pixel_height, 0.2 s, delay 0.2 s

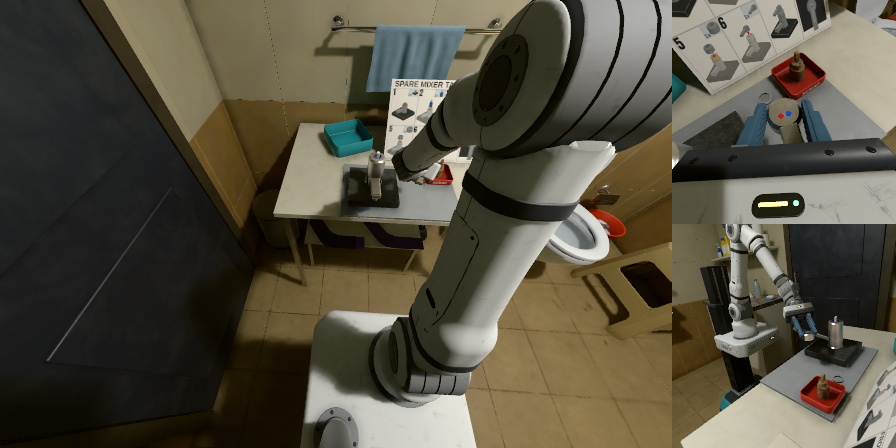R 282 469 580, 48 57 67, 81 1 -59, 41. Base. Camera 622, 0 80 60, 100 0 0

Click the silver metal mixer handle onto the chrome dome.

R401147205500480500490 B500500500
